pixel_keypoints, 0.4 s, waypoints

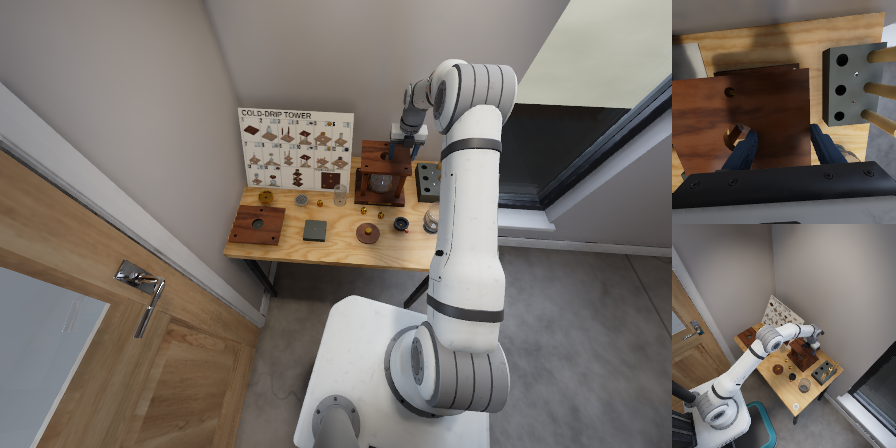R 234 -240 920, 0 52 85, 100 7 -5, 66. Camera 844, 0 -52 -86

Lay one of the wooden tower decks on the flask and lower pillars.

R572360509553400507574402508
